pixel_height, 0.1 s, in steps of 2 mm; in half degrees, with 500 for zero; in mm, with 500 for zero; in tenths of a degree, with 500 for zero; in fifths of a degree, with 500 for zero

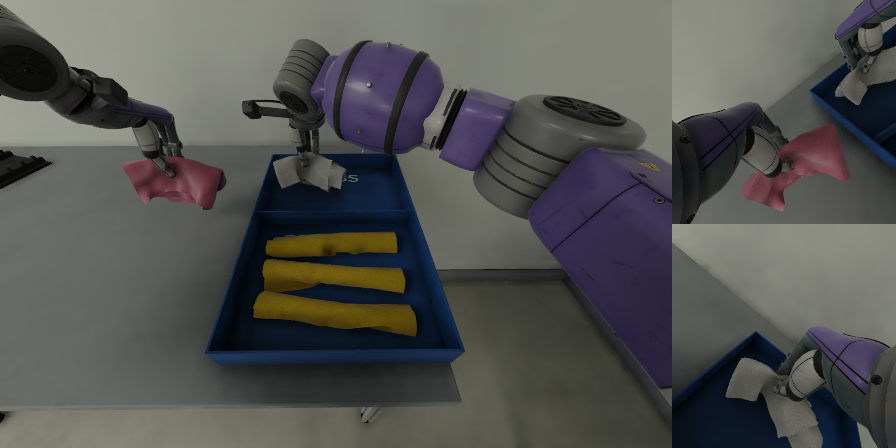R -73 282 484, -1 100 9, -14 -9 99, 3, tips 15 32 125, 20 50 125, 4 50 126, -13 47 122. L -295 242 384, 0 100 1, -6 1 -100, 2, tips 14 -32 125, 21 -50 125, 4 -49 126, -13 -48 122. Base. Head 0 46. Camera 1241, 0 72 70, 100 0 0

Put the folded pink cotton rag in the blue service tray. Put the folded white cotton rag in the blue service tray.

R303161472501500500497t502517495i500490496m500495497r500501500 L174165499500500500498t502483495i499510496m501505497r500500499 B500500500 E500499
